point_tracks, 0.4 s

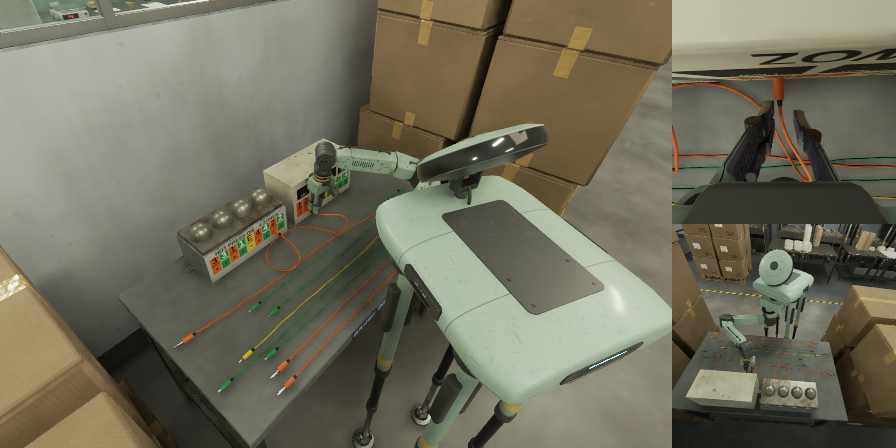R -74 -72 1374, -16 65 74, 68 -48 56, 25. Base. Camera 952, 3 -75 -67
0: (319.7, 181.6, 1.285)
1: (311.7, 207.0, 1.362)
2: (319.8, 201.8, 1.387)
base: (0.000, 0.000, 0.000)

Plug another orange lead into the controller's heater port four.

0: (334.5, 177.0, 1.289)
1: (324.0, 202.2, 1.367)
2: (338.3, 197.5, 1.392)
